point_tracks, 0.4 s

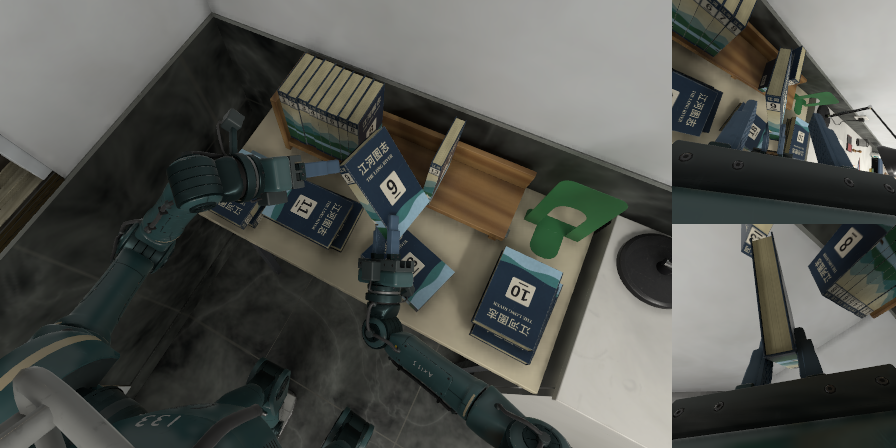R 99 -4 764, 5 -100 7, -57 3 82, 25. L -30 -92 650, 74 -19 65, 67 5 -74, 62. Base. Camera 1695, -7 -38 -92
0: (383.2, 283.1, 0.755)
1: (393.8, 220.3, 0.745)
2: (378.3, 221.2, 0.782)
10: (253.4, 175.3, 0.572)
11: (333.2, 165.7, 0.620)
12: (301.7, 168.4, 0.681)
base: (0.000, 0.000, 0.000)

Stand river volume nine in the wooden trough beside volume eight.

0: (377.3, 273.5, 0.757)
1: (386.2, 211.4, 0.752)
2: (378.4, 211.2, 0.767)
10: (258.7, 171.4, 0.582)
11: (337.1, 162.9, 0.629)
12: (306.1, 166.9, 0.690)
